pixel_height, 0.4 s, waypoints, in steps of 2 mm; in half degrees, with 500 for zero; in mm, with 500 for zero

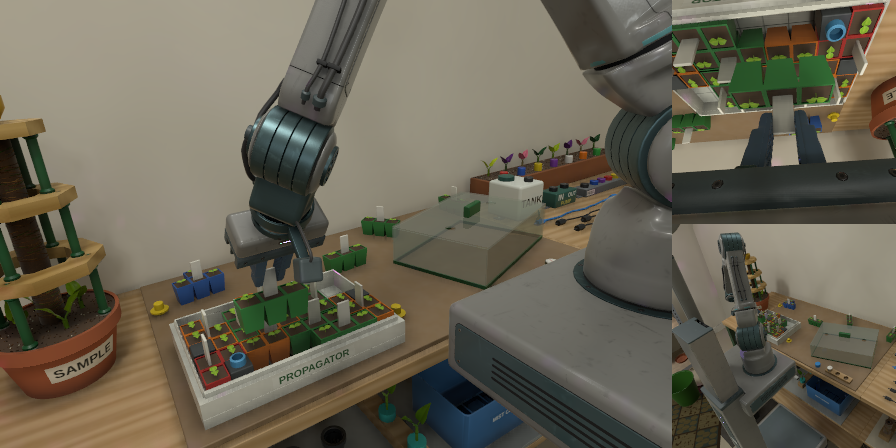R -110 250 517, -29 81 51, -87 0 -49, 19. Camera 1206, -2 34 94, 100 7 0

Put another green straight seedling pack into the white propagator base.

R275296464500501500498
